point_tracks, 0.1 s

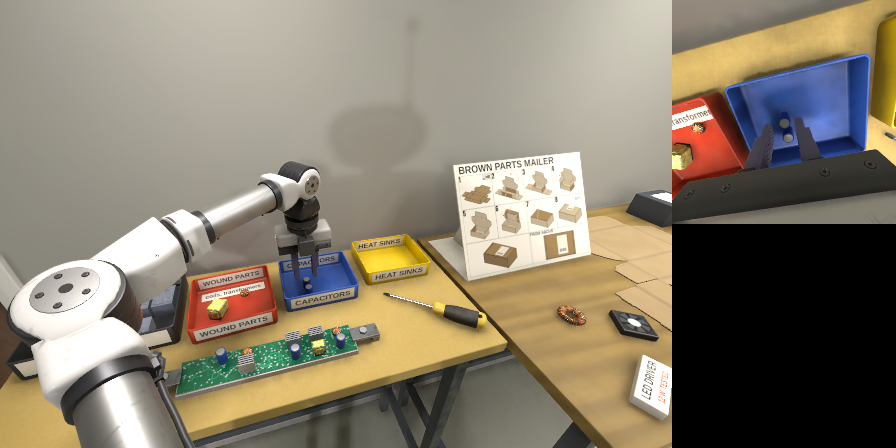R -69 110 673, 0 86 51, 96 -15 24, 30. Base. Camera 1339, 0 -86 -51
0: (301.4, 226.2, 0.611)
1: (294.0, 272.9, 0.667)
2: (315.3, 268.9, 0.679)
base: (0.000, 0.000, 0.000)

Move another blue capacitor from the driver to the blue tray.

0: (292.4, 220.7, 0.579)
1: (285.4, 270.2, 0.635)
2: (307.9, 266.1, 0.647)
